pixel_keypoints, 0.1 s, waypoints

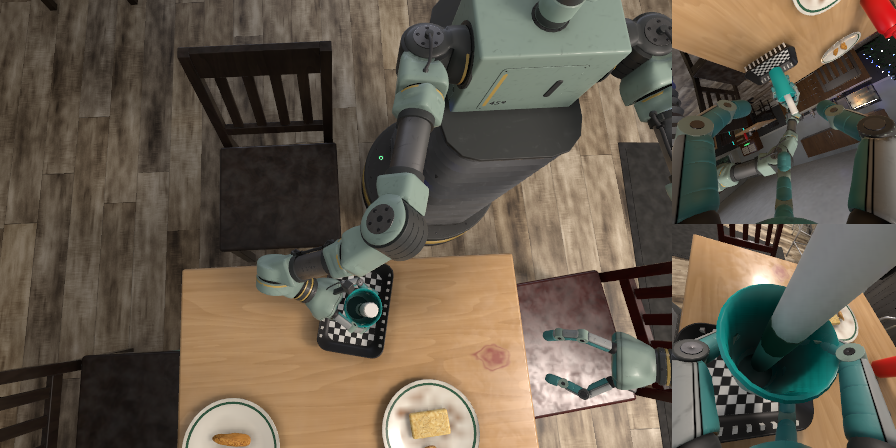R 58 213 946, 76 46 45, -45 88 -14, 66, tips 0 -58 148, 24 16 147, -27 23 151. L 406 236 762, -84 0 55, -12 97 -20, 84, tips 0 50 147, 43 -25 147, -43 -25 147. Camera 1865, 0 -21 -98

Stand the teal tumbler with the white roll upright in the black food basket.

R479603506526613504512654507t500532497i490479493m512477494 L794704500715728501716647499t500499500i499500500m500500500
